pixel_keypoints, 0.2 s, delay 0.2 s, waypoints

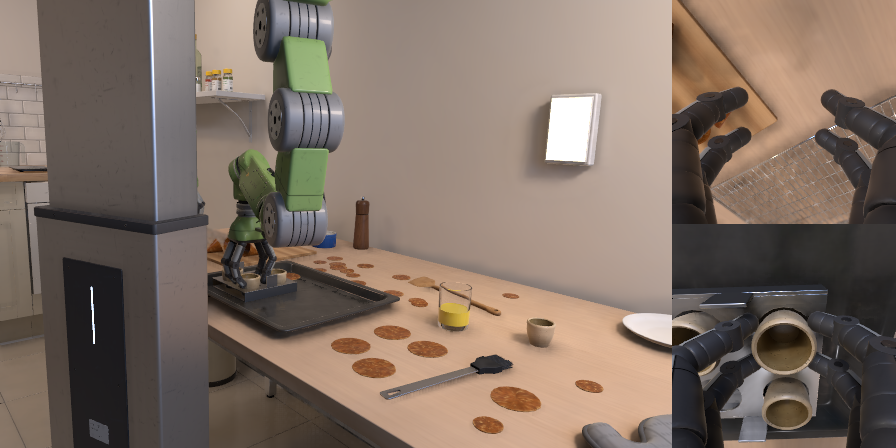R -202 127 1185, -3 99 16, -75 8 -65, 37, tips 18 -27 146, 18 26 146, -18 26 146, -18 -26 146. L -455 -12 1507, -3 99 16, -99 -1 -12, 56, tips 18 36 146, 18 -36 147, -18 -36 147, -18 36 147. Base. Camera 372, 3 -99 -17

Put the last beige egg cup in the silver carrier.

R413494497424568500401573496t500497500i500503500m500503500r500497500 L346432500333492500362493500t500500500i500500500m500500500r500500500 B500500501
